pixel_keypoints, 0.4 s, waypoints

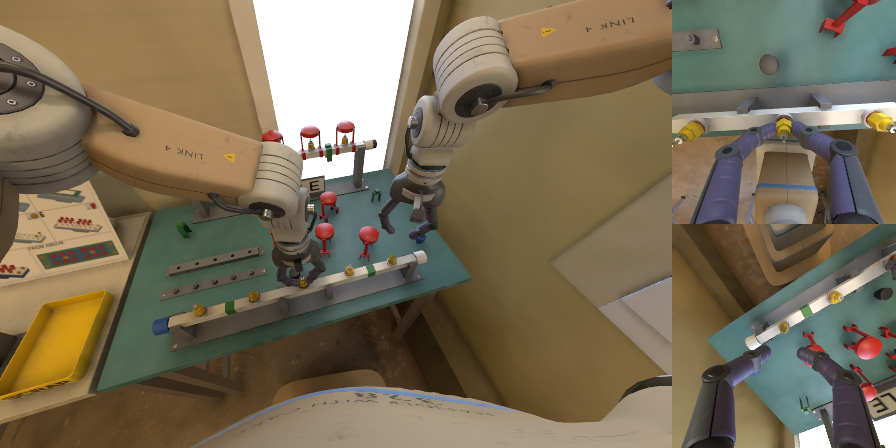R 144 16 485, 0 66 75, -95 -23 19, 30, tips 0 -23 146, 0 23 146. L -77 131 521, 0 66 75, 97 -19 17, 12, tips 0 15 146, 0 -14 146. Base. Camera 588, 0 -66 -75

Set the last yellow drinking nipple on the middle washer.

R580445500579514498553505501t500500500i500500500 L459540499469587487463579514t500488495i500519491 B500500500
